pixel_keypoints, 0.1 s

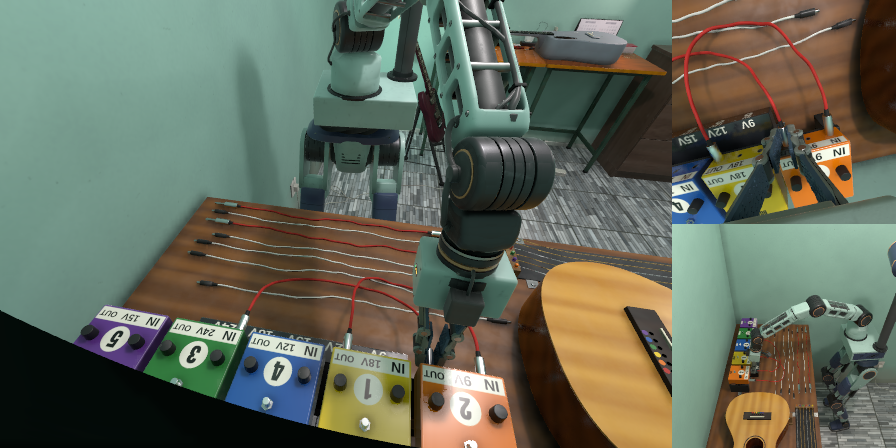R 135 184 445, -4 82 58, 98 13 -12, 12. Base. Camera 545, 1 -73 -69

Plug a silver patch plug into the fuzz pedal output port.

R614602505575684506610693502 B500500500
